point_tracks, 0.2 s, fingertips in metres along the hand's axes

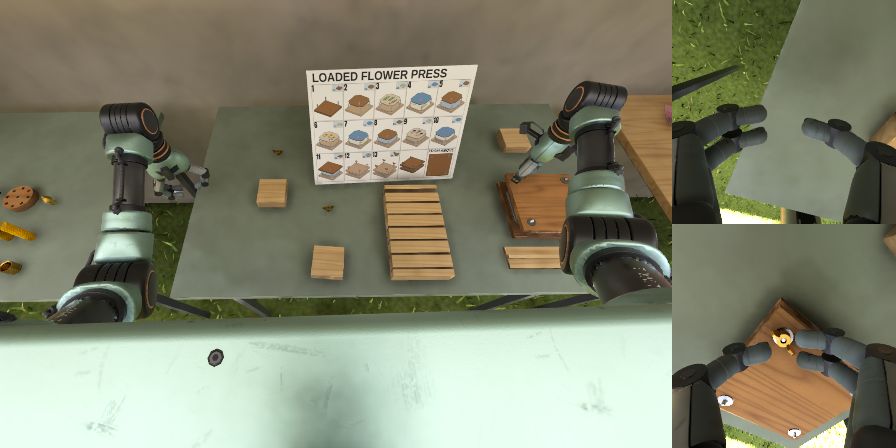R 509 -135 743, 0 45 89, 75 -59 30, 21, tips 0 -20 129, 12 18 130, -12 19 130. L -392 -90 727, 0 45 89, 93 -34 17, 30, tips 0 24 130, 12 -23 131, -12 -23 131. Base. Camera 682, 0 -45 -89
0: (551.0, 142.8, 0.636)
1: (515.8, 178.0, 0.737)
2: (523.9, 170.0, 0.749)
3 thumb: (0.000, -0.020, 0.129)
4 index: (0.012, 0.018, 0.130)
5 middle: (-0.012, 0.019, 0.130)
10: (164.2, 160.4, 0.619)
11: (198.9, 186.7, 0.731)
12: (180.0, 192.6, 0.722)
13 thumb: (0.000, 0.024, 0.130)
14 index: (0.012, -0.023, 0.131)
15 middle: (-0.012, -0.023, 0.131)
base: (0.000, 0.000, 0.000)

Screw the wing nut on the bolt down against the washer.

0: (551.1, 142.9, 0.636)
1: (519.3, 179.7, 0.734)
2: (520.7, 168.6, 0.751)
3 thumb: (0.000, -0.019, 0.129)
10: (164.2, 160.4, 0.619)
11: (198.9, 186.6, 0.731)
12: (180.0, 192.6, 0.722)
13 thumb: (0.000, 0.025, 0.130)
